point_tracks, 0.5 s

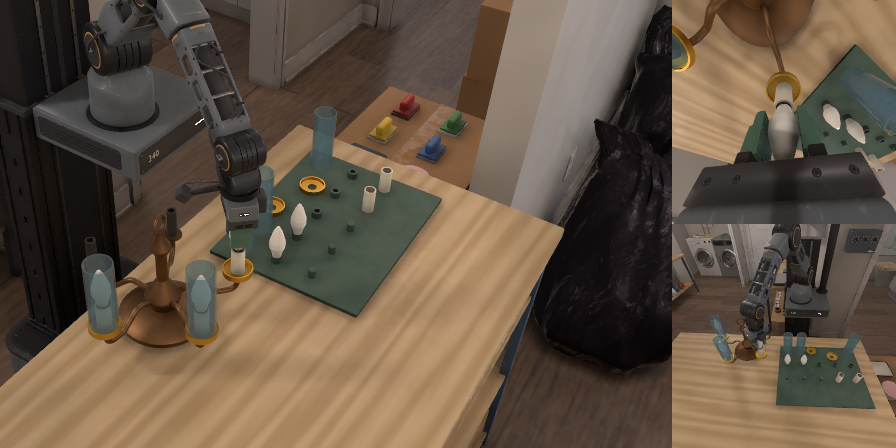R -182 19 1629, -9 76 64, -26 -64 72, 33. Base. Camera 1259, 9 -76 -64
0: (238.6, 182.2, 1.552)
1: (240.2, 242.2, 1.610)
2: (235.0, 224.0, 1.648)
base: (0.000, 0.000, 0.000)

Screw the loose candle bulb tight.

0: (238.2, 182.4, 1.552)
1: (227.7, 239.2, 1.614)
2: (246.5, 227.5, 1.643)
